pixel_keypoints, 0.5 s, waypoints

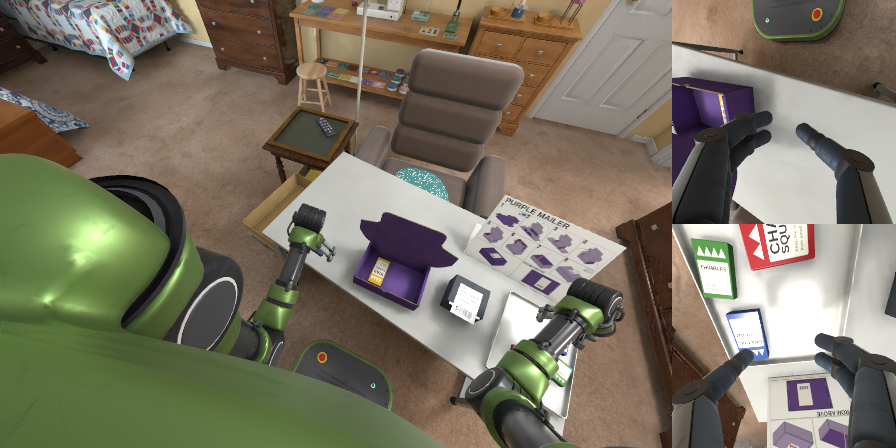R 680 310 750, 8 45 89, -80 -50 33, 67, tips 0 -43 145, 12 41 147, -12 41 147. L -41 111 880, 39 61 69, -79 -16 59, 26, tips 0 22 146, 12 -21 147, -12 -21 146. Base. Camera 1628, 0 -54 -84

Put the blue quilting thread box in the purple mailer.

R775647509756673499721644502t500500500i500500500m500500500 L472516499484543496492546503t500500500i500500500m500500500 B500500500
